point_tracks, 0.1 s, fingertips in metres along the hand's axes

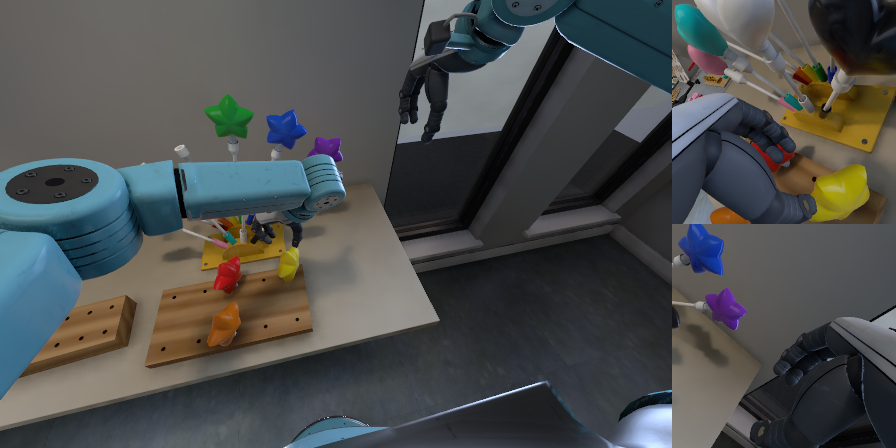R 136 -164 423, 0 67 75, -23 -73 65, 49, tips 15 15 124, 24 79 125, 6 79 125. L -121 35 574, 0 67 74, 96 21 -19, 45, tips 15 -17 124, 24 -77 125, 6 -77 125. Base. Head -13 48. Camera 626, 0 -67 -74
0: (439.2, 36.2, 0.333)
1: (426.7, 134.5, 0.400)
2: (408.5, 114.6, 0.445)
3 thumb: (0.015, 0.015, 0.124)
4 index: (0.024, 0.079, 0.125)
5 middle: (0.006, 0.079, 0.125)
10: (271.4, 199.0, 0.485)
11: (294.8, 241.7, 0.568)
12: (268.2, 235.4, 0.580)
13 thumb: (0.015, -0.017, 0.124)
14 index: (0.024, -0.077, 0.125)
15 middle: (0.006, -0.077, 0.125)
base: (0.000, 0.000, 0.000)
head: (-0.228, 0.836)

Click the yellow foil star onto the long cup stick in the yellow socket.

0: (438.6, 36.4, 0.333)
1: (426.2, 134.7, 0.400)
2: (407.9, 114.6, 0.446)
3 thumb: (0.015, 0.014, 0.124)
4 index: (0.024, 0.078, 0.125)
10: (273.9, 204.5, 0.498)
11: (296.4, 245.5, 0.580)
12: (270.3, 239.1, 0.593)
14 index: (0.024, -0.076, 0.125)
15 middle: (0.007, -0.077, 0.125)
